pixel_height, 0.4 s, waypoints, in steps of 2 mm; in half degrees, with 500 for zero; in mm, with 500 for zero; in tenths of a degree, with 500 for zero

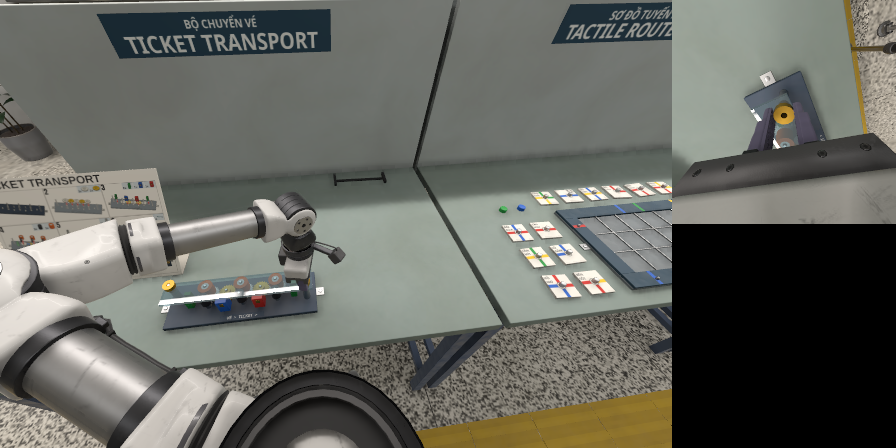R -77 560 348, 0 100 0, -8 0 -100, 26. Base. Camera 1472, 0 72 69, 100 0 0

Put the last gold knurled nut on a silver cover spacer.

R303279456500610500474 B501500500
